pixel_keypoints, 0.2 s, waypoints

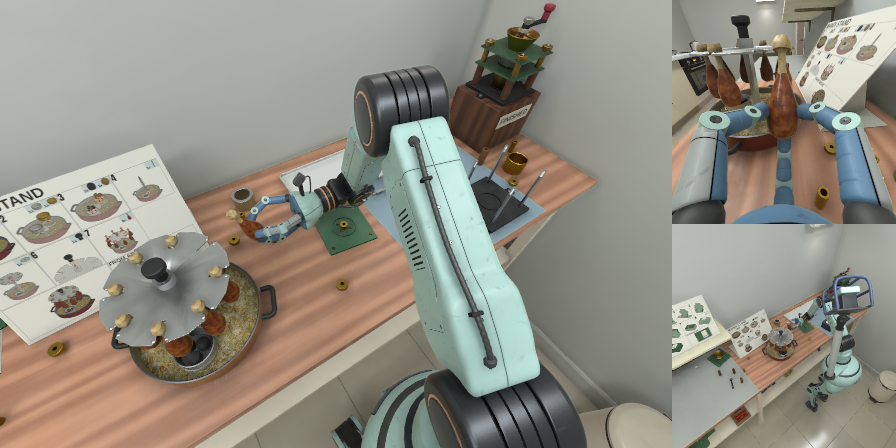R -170 12 677, -86 43 -27, -40 -25 88, 37, tips 0 -27 146, 21 12 146, -24 14 146. Base. Head -32 52. Camera 670, 0 -62 -79

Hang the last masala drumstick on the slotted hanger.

R460487489413527484408518465t500512496i484490492m516491493 B500500500
